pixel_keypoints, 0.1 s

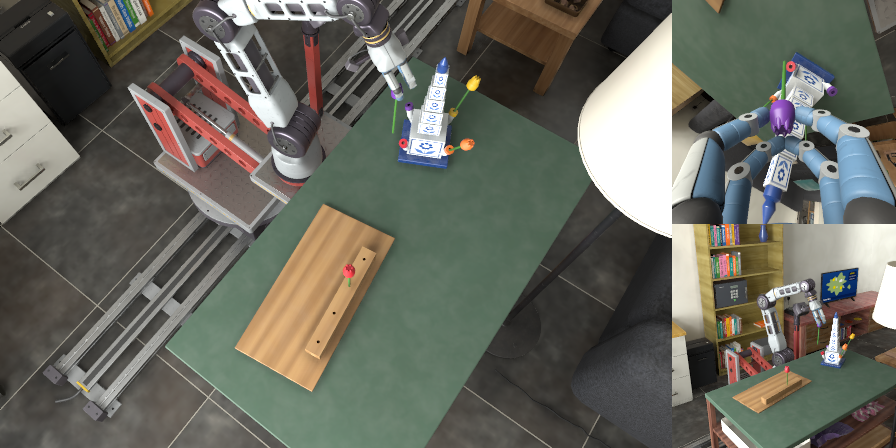R 153 -317 1277, 42 48 77, -28 -73 62, 23, tips 19 -21 146, 18 18 145, -18 6 146, -18 -4 146. Base. Camera 2158, -2 -41 -91

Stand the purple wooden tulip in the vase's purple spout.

R548210514570268520563260512t500512496i500482493m500480490r500520489
